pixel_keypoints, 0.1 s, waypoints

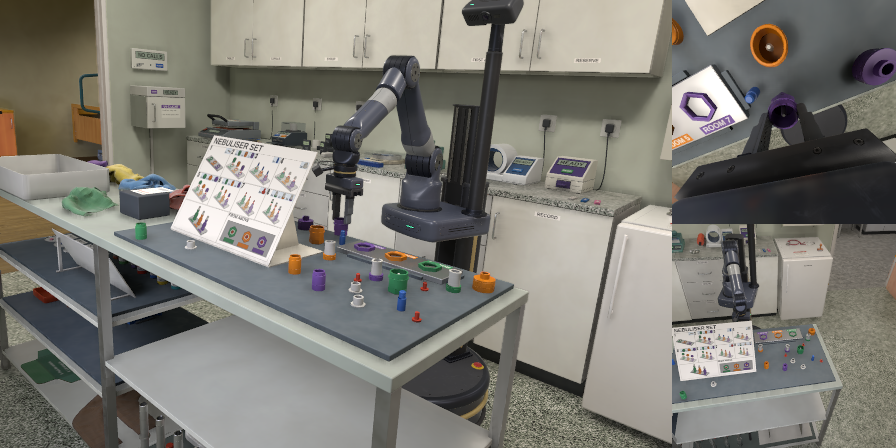R 16 -18 1472, -6 97 25, -66 -23 72, 39. Base. Camera 421, 6 -97 -25

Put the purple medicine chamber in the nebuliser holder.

R511414504514479506503474501
